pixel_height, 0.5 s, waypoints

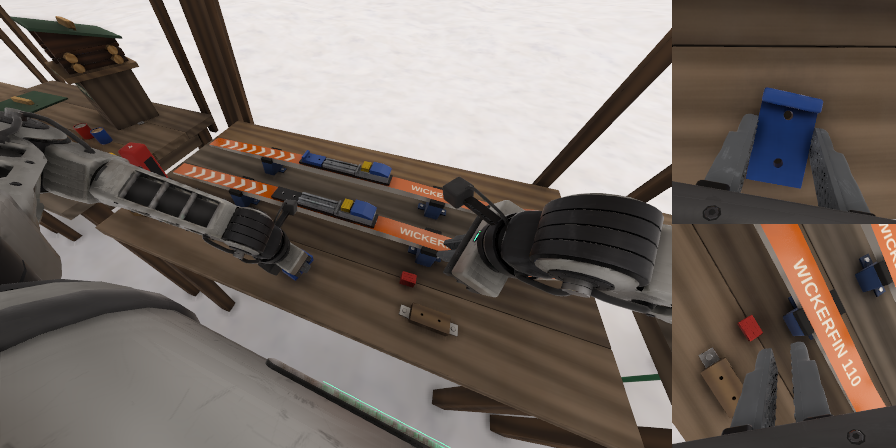R 192 326 202, -3 87 50, 58 -39 72, 13. L -92 476 261, 20 94 26, 82 -2 -57, 41. Base. Head 23 52. Camera 519, 0 78 62, 100 0 0

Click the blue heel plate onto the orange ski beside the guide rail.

R448250192 L289237074487430504487 B500500500
